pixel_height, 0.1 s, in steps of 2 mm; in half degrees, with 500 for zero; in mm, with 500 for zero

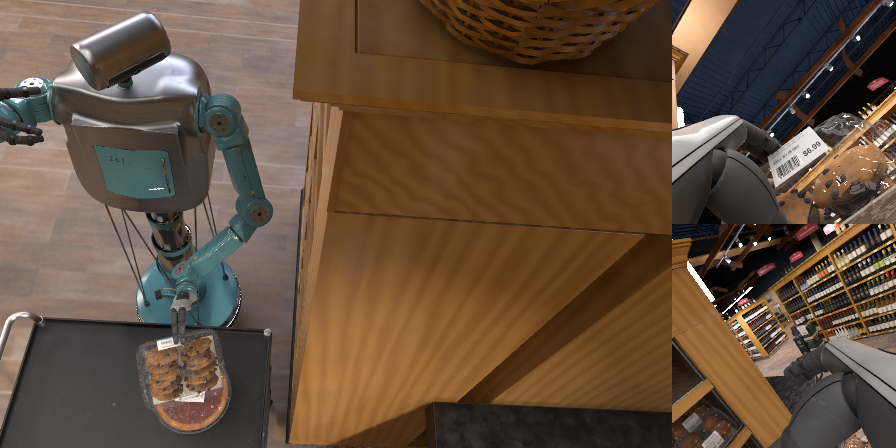R -498 887 761, 93 26 26, 28 -3 -96, 96, tips 15 -12 123, 21 106 124, 4 106 125. L -266 1504 526, 13 28 -95, -6 96 27, 93, tips 15 9 123, 21 -100 126, 4 -97 126. Camera 2677, 9 85 52, 99 -10 0

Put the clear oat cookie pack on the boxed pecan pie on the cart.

R038120882 L180342575498500500485t502459502i499523503m500515500
